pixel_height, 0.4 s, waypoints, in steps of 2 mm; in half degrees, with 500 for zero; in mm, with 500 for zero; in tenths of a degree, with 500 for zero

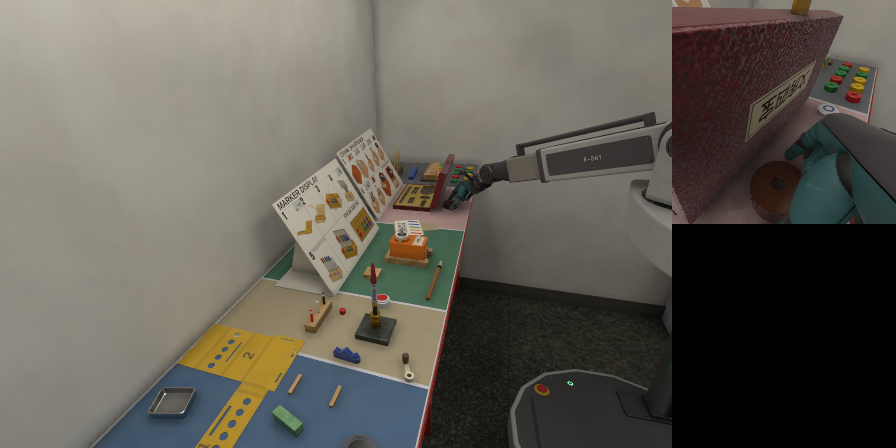R 410 593 1349, -54 84 12, 21 -1 98, 46, tips 15 3 122, 15 92 122, 6 36 87, -9 31 78, -18 32 70. Base. Camera 1413, -4 43 90, 100 9 0

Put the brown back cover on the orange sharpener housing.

R450202409500500500492t500507500i500495501m500500500r500500499l500500501 B500500500
